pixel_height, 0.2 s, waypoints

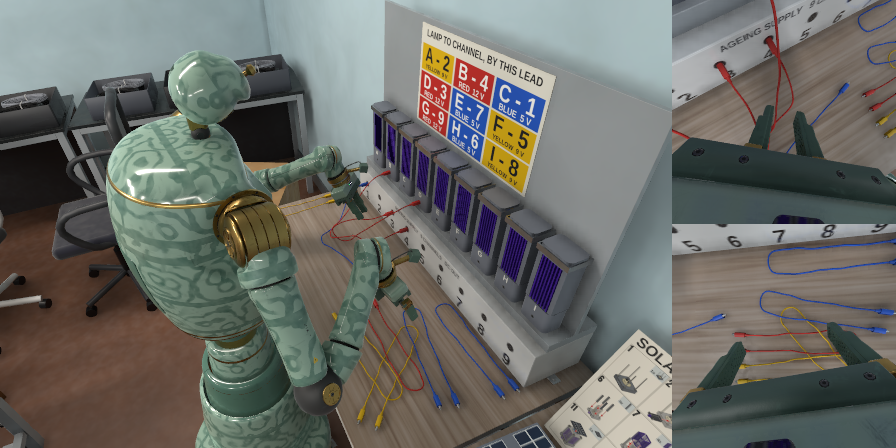R 105 828 719, 31 93 20, 53 1 -85, 110. L 31 829 1088, 47 87 -17, -35 0 -94, 28. Base. Camera 981, -4 63 78, 100 6 0

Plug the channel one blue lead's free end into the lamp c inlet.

R396299152 L365225143499520499500 B500500500
